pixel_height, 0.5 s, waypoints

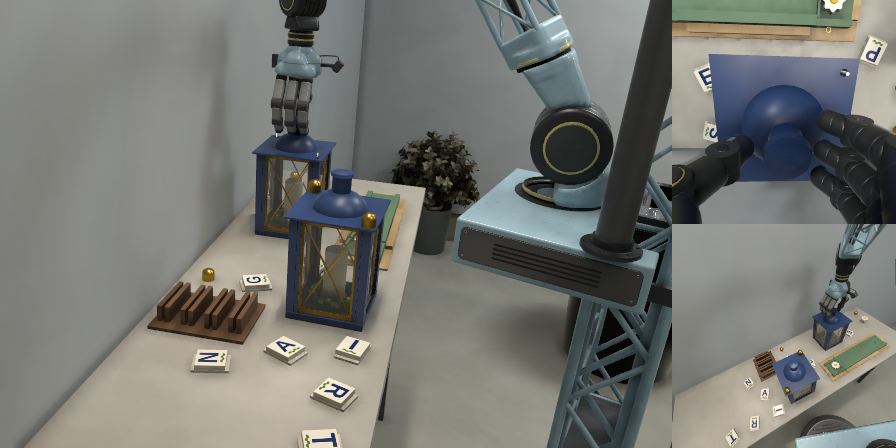R -68 380 1542, 0 100 -5, -22 -5 -97, 56, tips 0 -41 176, 30 38 178, 0 39 178, -30 38 178. Camera 651, 3 38 92, 100 -7 0

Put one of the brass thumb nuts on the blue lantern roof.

R294101319500499500499t500500500i500500500m500500500r500500500
